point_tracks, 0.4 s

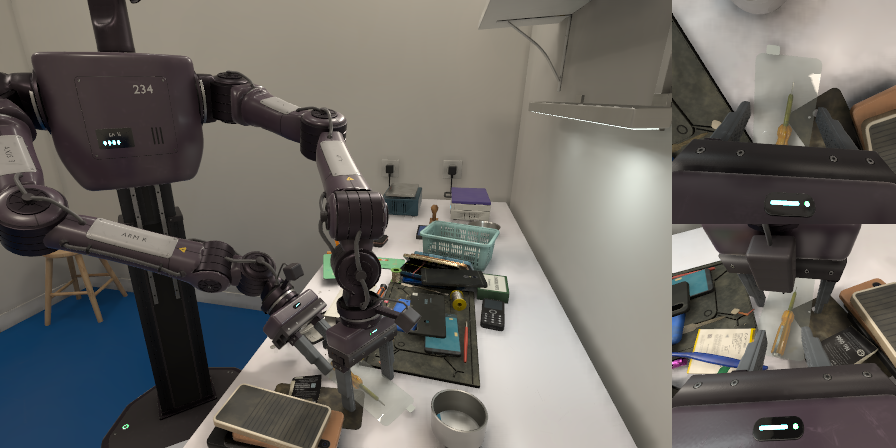R -5 231 630, 71 66 -25, -55 29 -79, 43. L 53 262 589, 12 96 24, -73 25 -64, 83. Camera 1214, -3 -95 -32
0: (285.8, 306.6, 0.659)
1: (342.0, 346.3, 0.655)
2: (322.0, 367.3, 0.605)
10: (360.0, 317.9, 0.560)
11: (345.2, 402.6, 0.556)
12: (388.0, 368.7, 0.621)

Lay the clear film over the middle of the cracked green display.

0: (285.9, 307.0, 0.660)
1: (342.0, 346.8, 0.655)
2: (322.0, 367.8, 0.606)
10: (360.4, 317.6, 0.560)
11: (345.9, 402.0, 0.556)
12: (388.0, 368.7, 0.621)
